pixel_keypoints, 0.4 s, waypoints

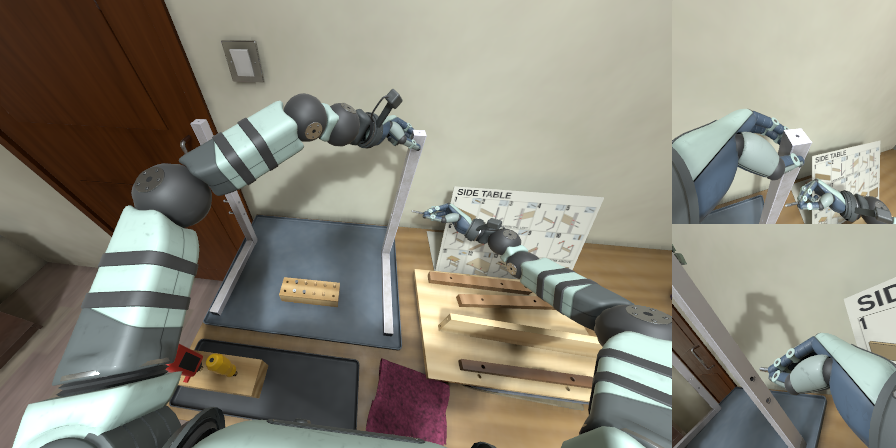R 267 -27 658, -99 6 13, 3 -80 60, 0, tips 14 35 104, 20 39 105, 5 39 105, -8 36 47. L 177 -184 505, 87 40 29, -12 74 -66, 19, tips 13 -22 104, 20 -54 106, 5 -54 105, -8 -36 47. Base. Head 6 48. Camera 699, 0 -67 -74

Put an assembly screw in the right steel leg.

R623478516582492513580484513t500506498i499497499m500497499r500500500 L534333499578381509576373489t509453468i496528485m498525485r500500500 B500500500
